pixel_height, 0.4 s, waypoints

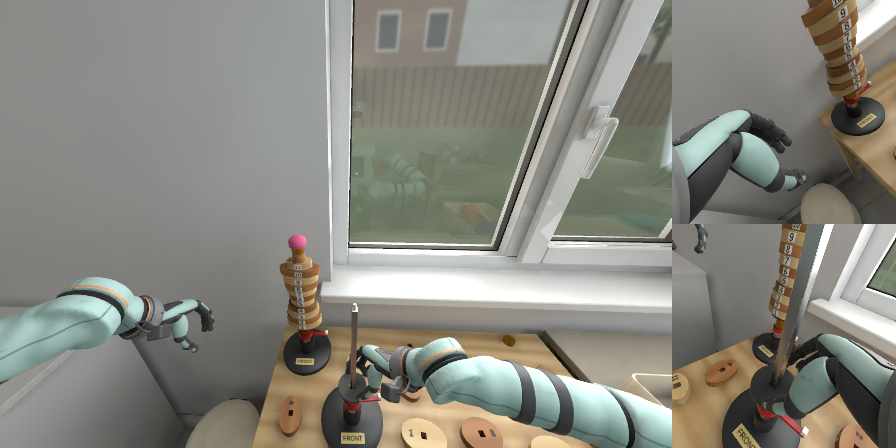R 35 484 266, -49 86 -15, -30 0 95, 25, tips 10 15 104, 14 68 106, 5 38 53. L -279 404 311, 21 98 -1, -4 0 -100, 34, tips 13 -16 104, 18 -63 105, 4 -63 105. Base. Head 3 18. Camera 627, 0 44 90, 100 1 0

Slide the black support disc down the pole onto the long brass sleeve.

R354384139500500500525t503480500i499516499m500500507 L199336224500500500501t500500500i500501500m500500500 B500500500 E500500
